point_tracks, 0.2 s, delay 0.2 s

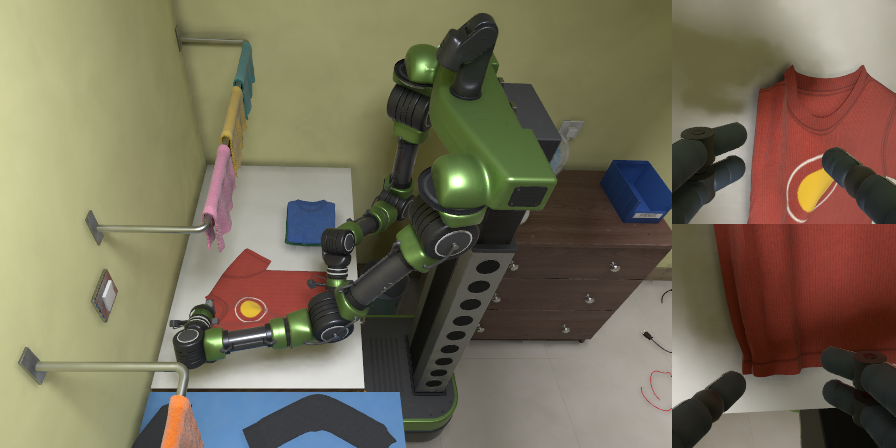R -3 256 1412, -4 71 71, -2 -71 71, 47, tips 0 -33 145, 12 31 146, -12 32 146. L -360 289 1355, -6 27 96, 1 -96 27, 47, tips 0 33 145, 12 -31 147, -12 -32 147. Base. Camera 2075, 5 -68 -73
0: (335.8, 283.4, 1.327)
1: (334.3, 317.4, 1.388)
2: (333.9, 298.8, 1.436)
3: (0.000, -0.033, 0.145)
4: (0.012, 0.031, 0.146)
5: (-0.012, 0.032, 0.146)
10: (201.3, 320.1, 1.240)
11: (211.3, 311.1, 1.364)
12: (209.5, 334.8, 1.346)
13: (0.000, 0.033, 0.145)
14: (0.012, -0.031, 0.147)
15: (-0.012, -0.032, 0.147)
base: (0.000, 0.000, 0.000)

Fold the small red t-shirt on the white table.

0: (324.3, 261.6, 1.378)
1: (323.1, 295.8, 1.437)
2: (323.1, 278.4, 1.486)
4: (0.012, 0.032, 0.146)
10: (212.1, 318.2, 1.241)
11: (221.2, 312.3, 1.365)
12: (219.2, 336.3, 1.342)
14: (0.012, -0.032, 0.147)
15: (-0.012, -0.032, 0.146)
